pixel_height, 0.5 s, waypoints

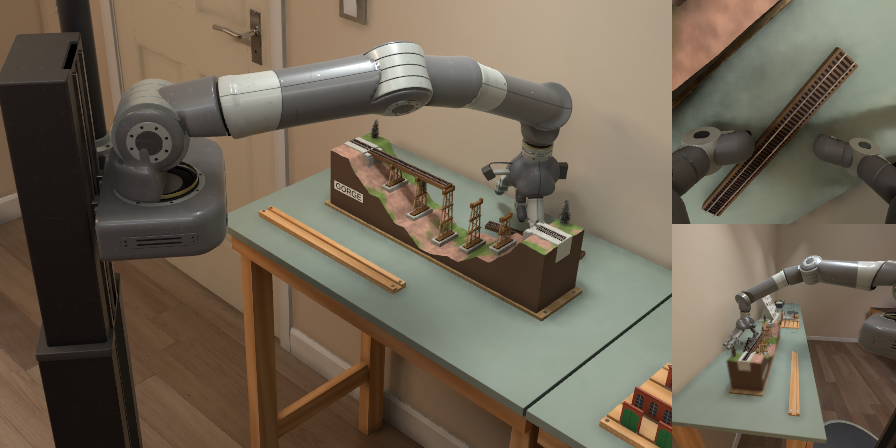R 388 1023 1651, -1 100 6, -4 -6 100, 45, tips 0 -35 158, 30 124 157, 0 33 160, -30 123 159. Base. Camera 1048, 0 52 85, 100 -1 0

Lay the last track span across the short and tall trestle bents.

R523234007500500500501t500499500i500499501m500500500r500501499 B500500500
